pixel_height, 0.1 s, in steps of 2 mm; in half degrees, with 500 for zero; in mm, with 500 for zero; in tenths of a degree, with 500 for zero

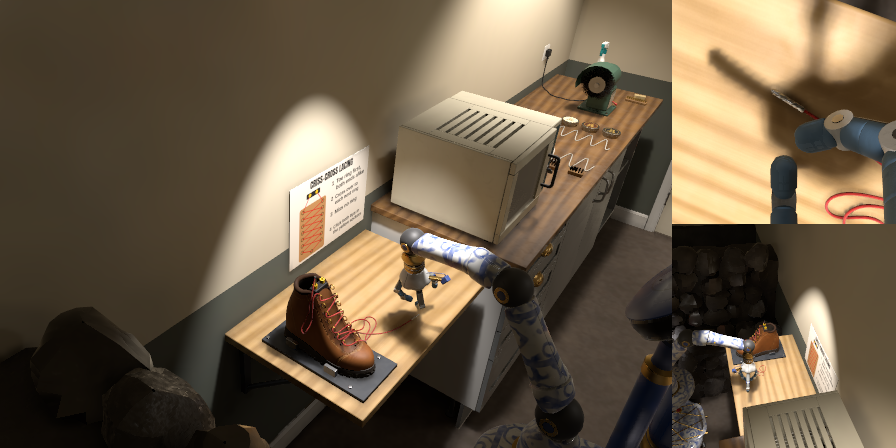R 298 1166 1383, 16 98 14, -73 22 -65, 63, tips 0 -85 140, 14 8 132, -15 8 133. Base. Camera 2038, 3 54 84, 100 -5 0

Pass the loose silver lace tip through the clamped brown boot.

R415303432500501500508t500488495i500501500m500500500 B500500500
